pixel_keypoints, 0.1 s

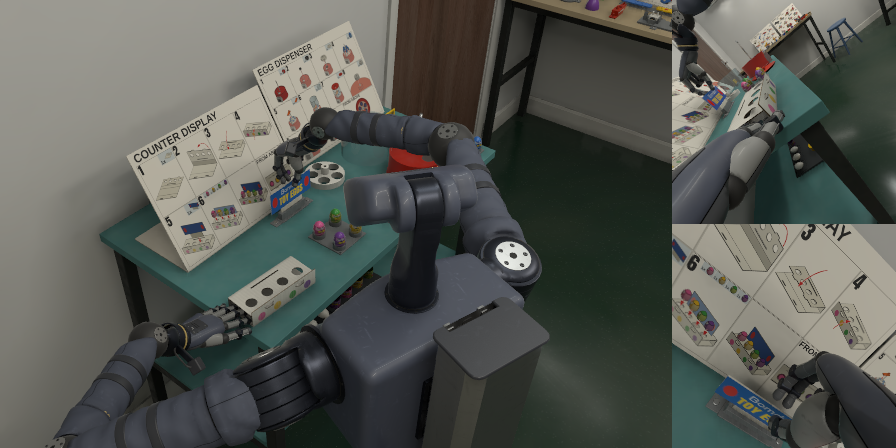R -115 -110 1724, 0 78 63, -78 -39 48, 15, tips 15 33 125, 23 63 125, 6 62 125, -10 40 66, -22 39 59. L -243 275 1471, 17 62 76, -60 68 -42, 27, tips 55 -104 74, 26 -141 101, 4 -151 104, -17 -145 98, -40 -123 85. Base. Camera 1914, 1 -77 -64

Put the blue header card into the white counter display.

R451380506458443507449437505t500505500i500496500m500495500r500500500l500500500 L370649503381701503392685499t500500500i501497496m501509508r500500500l500499499 B500500500
